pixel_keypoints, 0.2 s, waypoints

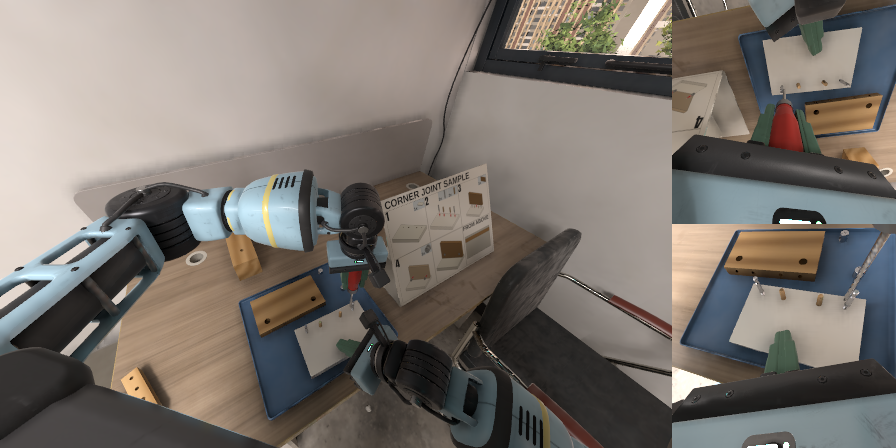R 17 277 510, -57 23 79, 60 -53 60, 0. L 39 131 506, -1 73 68, -99 8 -10, 27. Base. Camera 581, 0 -76 -65

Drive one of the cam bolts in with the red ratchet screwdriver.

R544701512505688510509677510 L520531502512585505521584498
